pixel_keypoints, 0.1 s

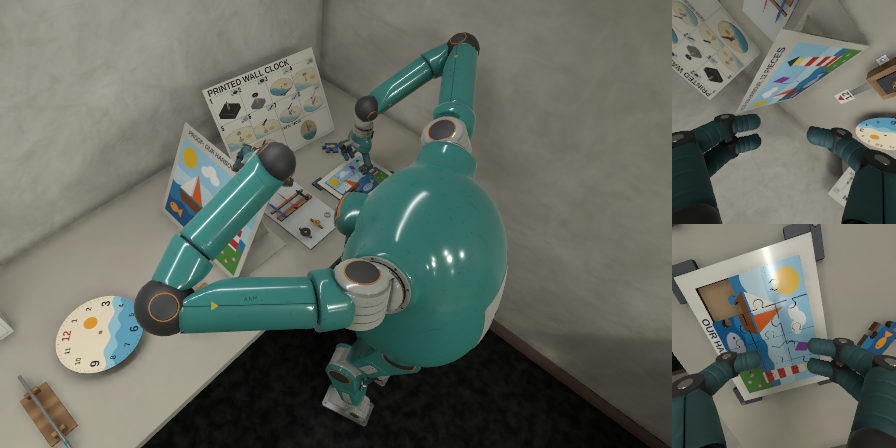R 63 -196 1429, -12 58 81, -58 -70 42, 45, tips 0 -31 130, 12 31 131, -12 31 131. L -220 -97 969, -48 5 87, -20 96 -17, 45, tips 0 31 130, 12 -31 131, -12 -31 131. Base. Camera 1077, 7 -60 -80

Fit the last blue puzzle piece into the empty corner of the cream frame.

R516356519514406518505381522t500500500i500500500m500500500 L419422500398456499405412501t500500500i500500500m500500500 B500500500
